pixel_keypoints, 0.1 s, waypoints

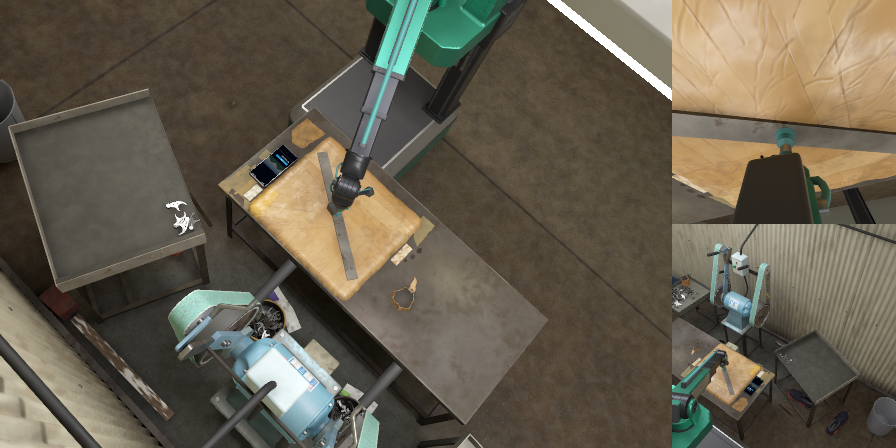R 3 -36 1920, -15 37 92, -56 -80 23, 0. Camera 1755, 15 -37 -92

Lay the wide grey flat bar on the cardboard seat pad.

R506459502502486501498478502
